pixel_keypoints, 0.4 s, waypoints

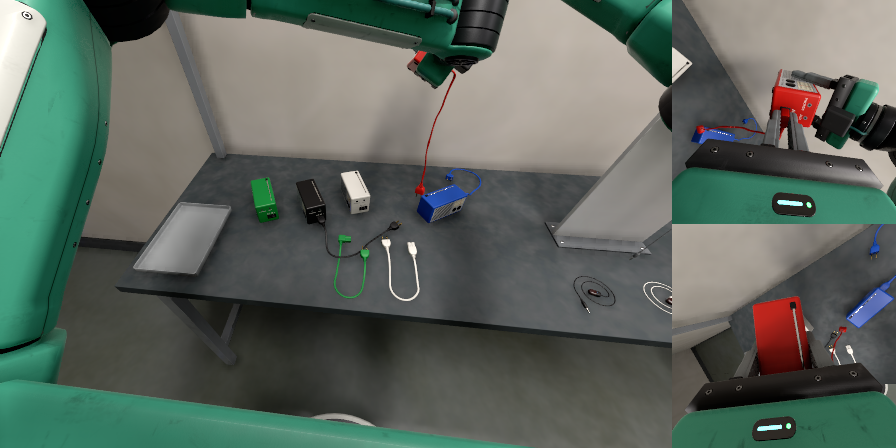R 207 -368 591, -37 36 86, 84 53 13, 60. L 195 -312 516, 17 -35 92, 54 -75 -38, 12. Camera 610, 0 -67 -74

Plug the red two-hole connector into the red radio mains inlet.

R639153485581230487607259484 L615224480604242488596257480
